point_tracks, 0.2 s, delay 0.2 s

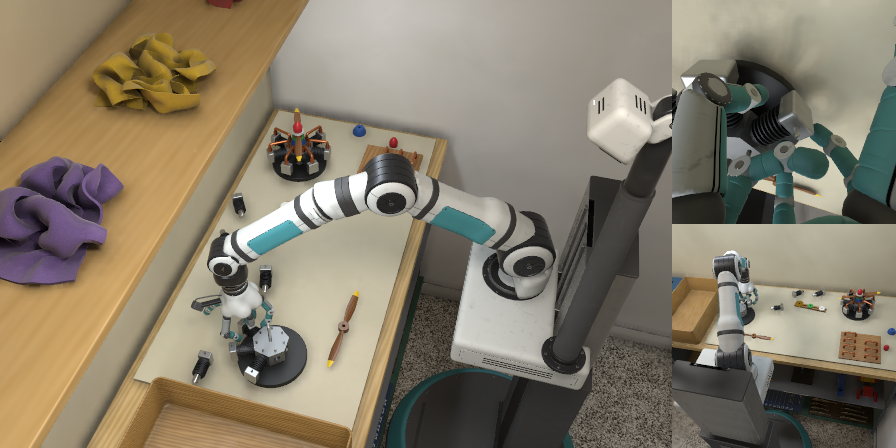R -211 250 1683, 12 71 69, 66 -58 48, 54, tips 0 -37 146, 112 -36 129, 20 29 146, -19 28 147, 20 7 93. Base. Camera 1487, 0 -67 -74
0: (237.4, 294.1, 1.600)
1: (237.2, 335.8, 1.665)
2: (259.1, 315.9, 1.701)
3: (0.000, -0.037, 0.146)
4: (0.112, -0.036, 0.129)
5: (0.020, 0.029, 0.146)
6: (-0.019, 0.028, 0.147)
7: (0.020, 0.007, 0.093)
base: (0.000, 0.000, 0.000)

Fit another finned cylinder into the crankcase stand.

0: (237.4, 293.0, 1.598)
1: (237.3, 334.7, 1.663)
2: (259.0, 315.0, 1.698)
3: (0.000, -0.035, 0.146)
5: (0.020, 0.029, 0.147)
6: (-0.020, 0.029, 0.147)
7: (0.019, 0.007, 0.093)
